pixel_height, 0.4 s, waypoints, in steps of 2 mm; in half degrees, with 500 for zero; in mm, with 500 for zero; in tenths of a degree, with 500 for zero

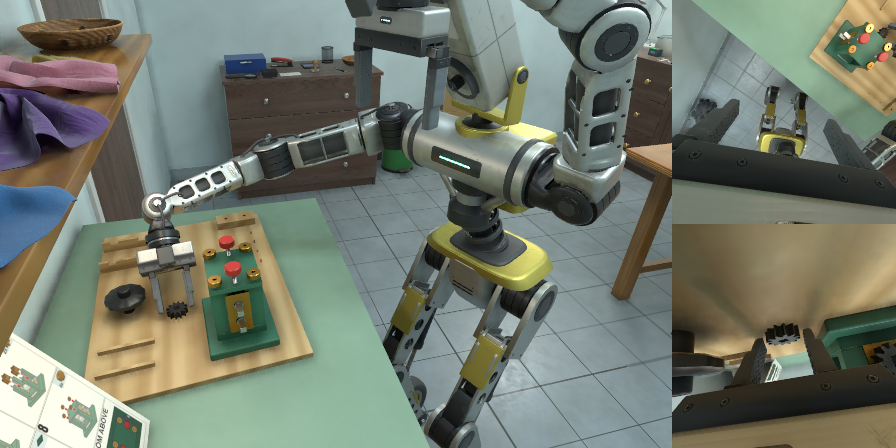R -330 633 739, 26 71 -66, 93 -1 36, 49. L 76 181 597, 0 100 0, -64 0 77, 110. Base. Camera 1486, 0 51 86, 100 0 0

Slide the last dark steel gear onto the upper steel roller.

R176305425500499500452 L394107652
